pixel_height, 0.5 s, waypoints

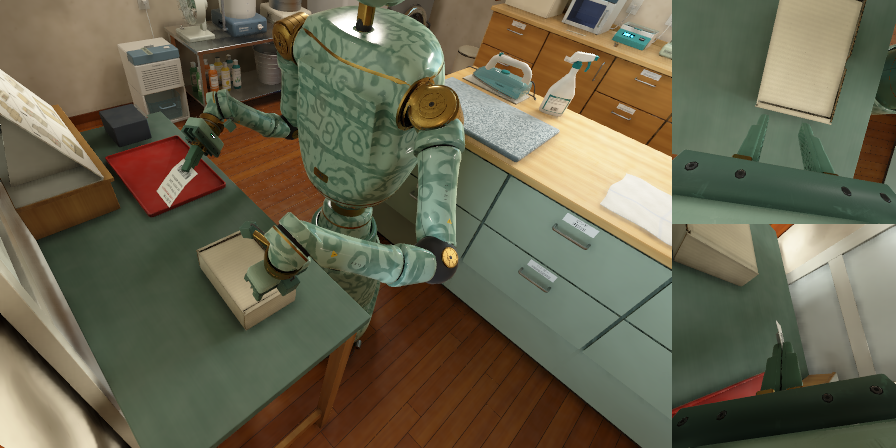R -310 631 782, -26 42 -87, -36 -88 -32, 0. L -60 648 440, -22 96 19, 75 4 67, 39. Base. Camera 785, 9 71 70, 99 -12 0

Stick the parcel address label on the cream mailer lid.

R228209151500500500500 L267288137 B500500500
